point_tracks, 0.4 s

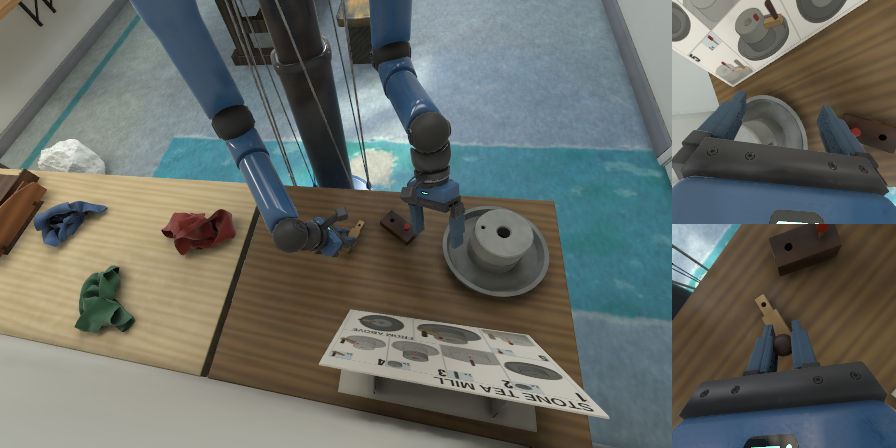R 32 37 856, 58 5 81, 58 67 -46, 22. L 223 22 697, 21 88 43, -55 -26 79, 94. Base. Camera 830, -16 -47 -87
0: (319.2, 235.7, 0.759)
1: (342.1, 231.2, 0.866)
2: (351.4, 241.9, 0.846)
10: (431.8, 182.1, 0.645)
11: (416.3, 225.9, 0.742)
12: (458.1, 240.5, 0.652)
base: (0.000, 0.000, 0.000)

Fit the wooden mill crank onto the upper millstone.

0: (314.7, 231.7, 0.734)
1: (342.0, 231.1, 0.835)
2: (346.3, 236.5, 0.825)
10: (431.9, 182.1, 0.644)
11: (416.3, 225.9, 0.741)
12: (458.2, 240.6, 0.651)
